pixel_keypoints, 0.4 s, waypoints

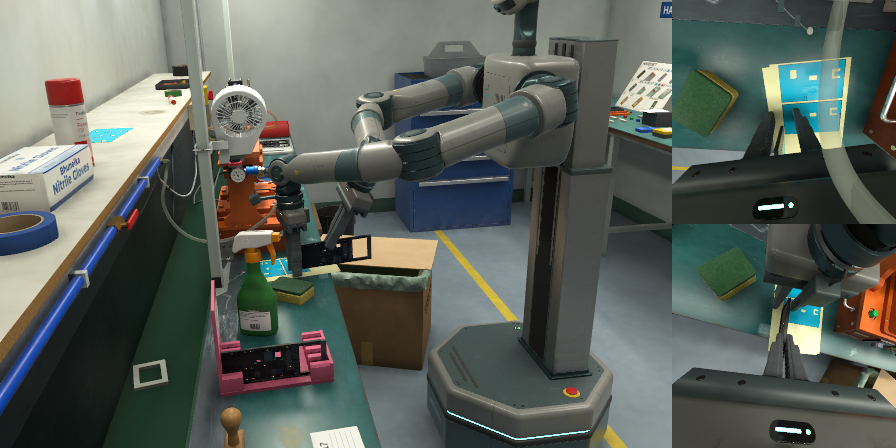R -15 46 1538, -42 83 38, -24 -50 83, 5. L -105 114 1547, 5 95 32, -32 -28 90, 35. Base. Camera 632, -3 -94 -33

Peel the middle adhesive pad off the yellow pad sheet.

R512467500493528502492524498 L455506503457564505462578501 B500500500
